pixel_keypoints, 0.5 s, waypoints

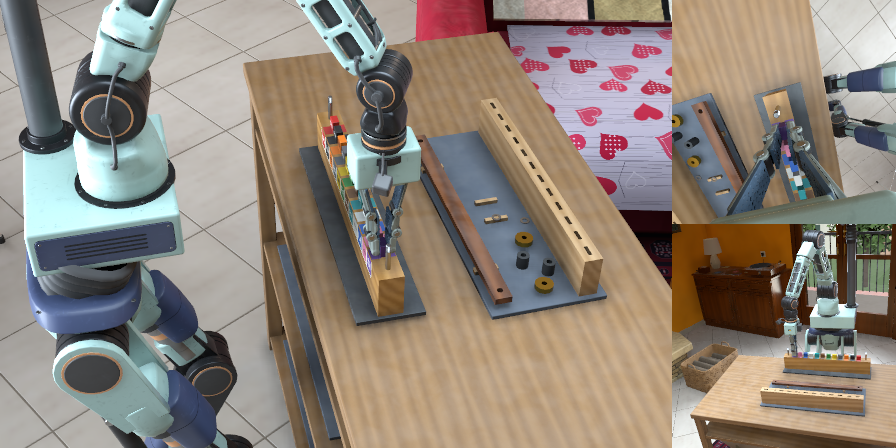R 70 24 1637, 2 77 64, -98 15 -15, 11. Base. Camera 1169, -1 -77 -63

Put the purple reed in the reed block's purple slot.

R546429501562519502528527500
